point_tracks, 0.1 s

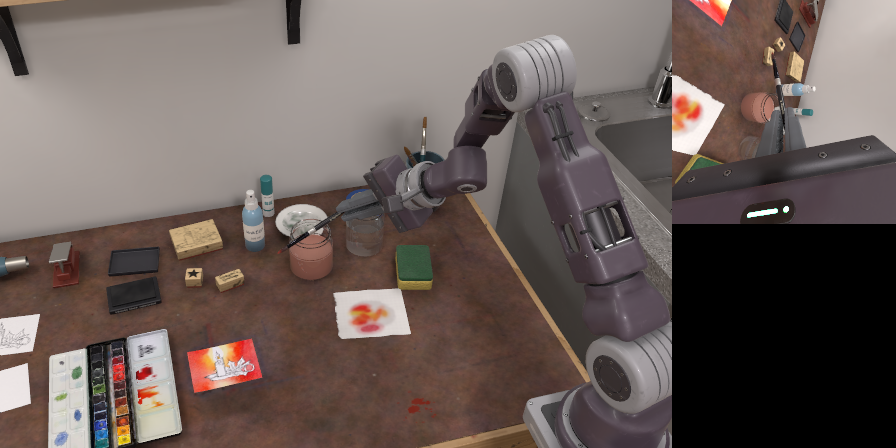R 20 -23 1197, -65 20 73, -53 -80 -26, 6. Camera 973, 0 -76 -65
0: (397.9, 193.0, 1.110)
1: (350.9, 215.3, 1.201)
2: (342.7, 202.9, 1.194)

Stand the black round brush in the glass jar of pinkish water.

0: (398.1, 177.1, 1.124)
1: (355.1, 193.0, 1.223)
2: (347.6, 185.2, 1.215)
